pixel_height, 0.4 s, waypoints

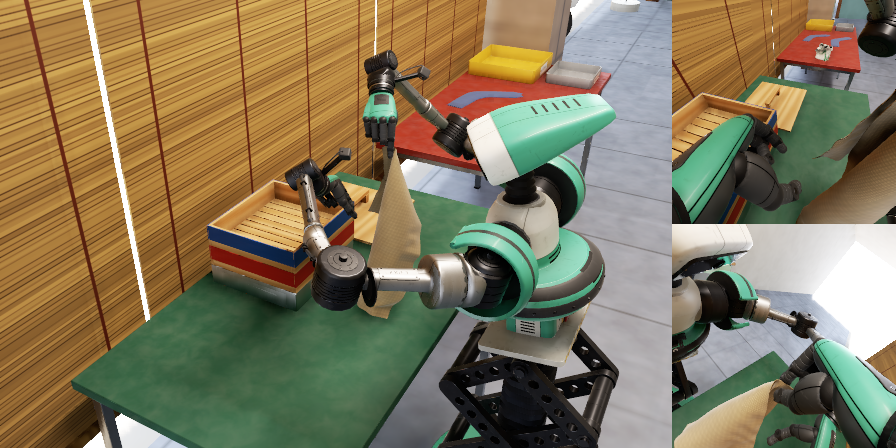R 119 650 1416, 6 96 -26, -11 -25 -96, 0, tips 13 40 125, 17 52 126, 7 45 63, -10 43 56, -22 42 51. L 32 816 1445, 57 82 6, 12 -1 -99, 25, tips 15 -19 124, 15 -75 125, 6 -44 74, -10 -40 66, -22 -39 60. Base. Camera 1095, 0 51 86, 100 1 0

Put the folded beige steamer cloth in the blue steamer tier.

R388151445t504517494i503483493m500500500r500500500l500500500 L375206281501518480499t501501500i500501500m500500500r500500500l501500500 B500500500
